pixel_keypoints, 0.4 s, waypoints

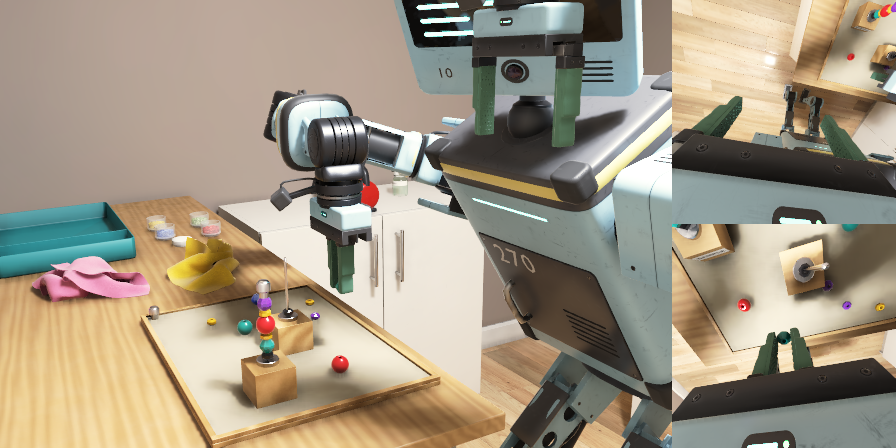R 8 86 991, 3 97 25, -43 -21 88, 19. L 192 -99 695, 3 97 25, -43 -21 87, 110. Base. Camera 445, -3 -97 -25

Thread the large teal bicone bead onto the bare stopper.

R456401491464525495456518488 L686176500 B500500500
